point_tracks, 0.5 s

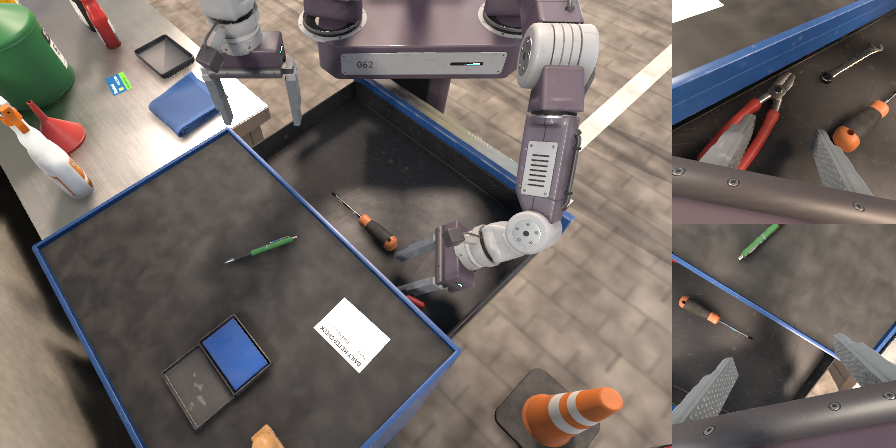R -127 -186 712, 6 52 85, -100 -3 9, 110. L 127 96 803, -66 33 68, 13 -83 54, 66. Camera 787, -6 -52 -85
0: (243.7, 54.2, 0.610)
1: (298.4, 115.0, 0.706)
2: (224.3, 114.7, 0.718)
10: (453.3, 255.2, 0.721)
11: (401.6, 253.0, 0.826)
12: (399.4, 292.8, 0.779)

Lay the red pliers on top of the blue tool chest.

0: (243.8, 54.2, 0.610)
1: (298.5, 115.0, 0.706)
2: (224.4, 114.7, 0.718)
10: (441.8, 264.5, 0.743)
11: (392.7, 261.4, 0.847)
12: (390.2, 300.6, 0.801)
